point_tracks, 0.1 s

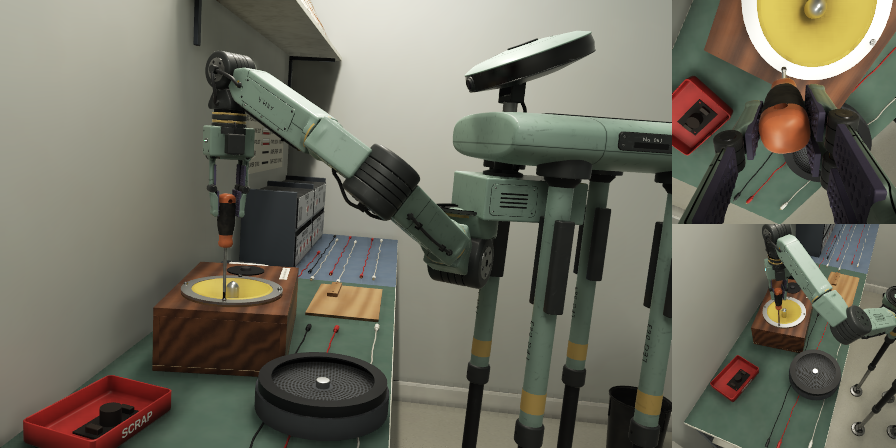R -206 -34 1068, -6 99 15, 88 -2 48, 31. Base. Camera 462, 7 -99 -15
0: (227.6, 140.8, 1.049)
1: (212.1, 205.2, 1.055)
2: (238.6, 205.1, 1.080)
base: (0.000, 0.000, 0.000)

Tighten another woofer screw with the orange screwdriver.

0: (228.7, 142.0, 1.050)
1: (220.7, 205.8, 1.068)
2: (231.3, 206.6, 1.068)
